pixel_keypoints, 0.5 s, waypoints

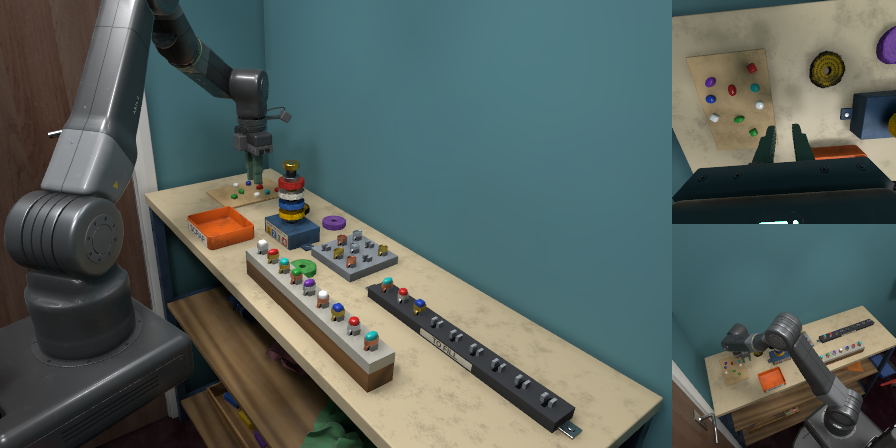R -203 -117 1288, -3 90 43, 59 36 -73, 23. Base. Camera 541, 3 -90 -43

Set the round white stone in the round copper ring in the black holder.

R418365543416429541425435542 B500500500
